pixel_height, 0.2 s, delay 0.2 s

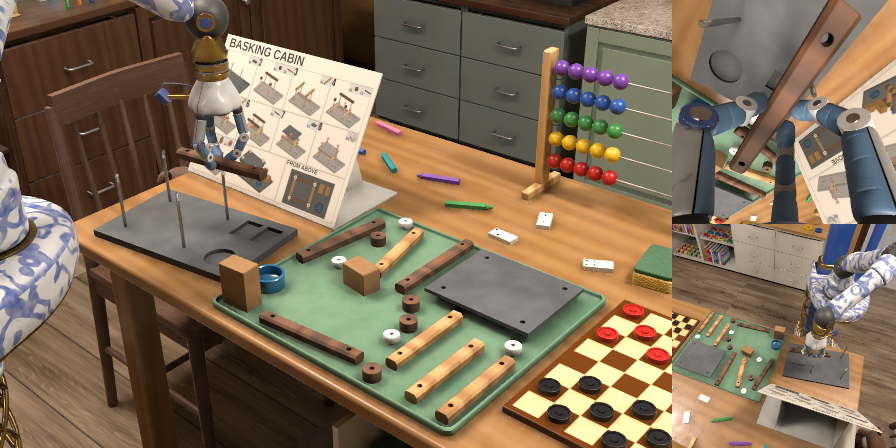R -235 679 1494, -1 100 -3, 53 3 85, 20, tips 0 -25 147, 12 9 144, -12 9 145. Base. Camera 840, -2 48 88, 100 4 0

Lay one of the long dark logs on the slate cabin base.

R193135174499504501485t500507497i499496499m501495499
